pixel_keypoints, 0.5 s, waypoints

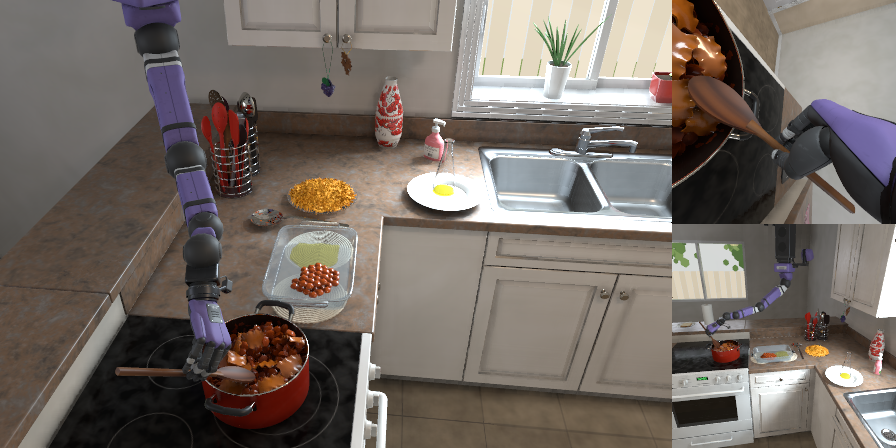R -266 287 1091, -42 90 6, 71 37 -60, 5, tips 16 37 121, 22 57 122, 5 57 122, -12 56 118, -28 55 107. Base. Camera 1032, 0 -83 -55

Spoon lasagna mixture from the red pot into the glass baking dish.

R392638510365716508370723512t503535480i498481492m499489494r501498499l500500500 B500500500
